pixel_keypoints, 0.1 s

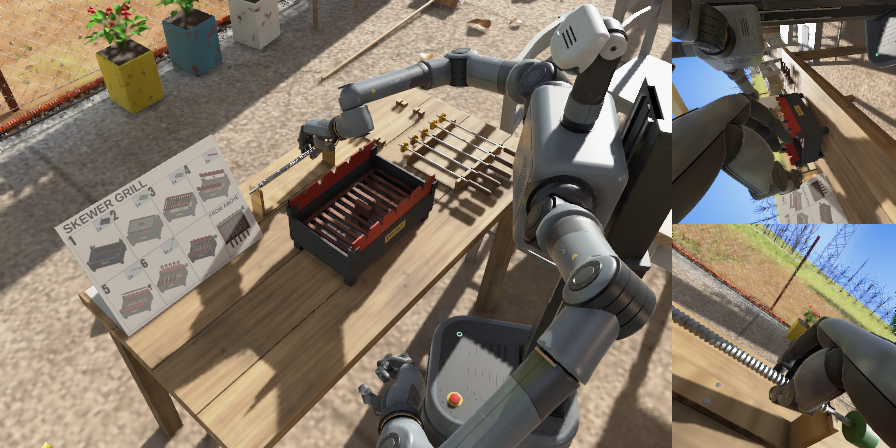R -76 -204 1649, -24 57 79, -71 -65 26, 10, tips 17 32 124, 25 59 125, 6 58 125, -14 59 121. L 68 263 989, -55 -5 83, -72 54 -44, 34, tips 17 -22 123, 26 -72 125, 6 -72 125, -13 -40 66. Base. Camera 1165, -1 -68 -73

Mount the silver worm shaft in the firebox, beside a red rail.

R481345500475394501470386499t500499500i499494499m500499499r500499499 L587763500527748499551713501t500501500i500500500m500500499r500500500 B500500500
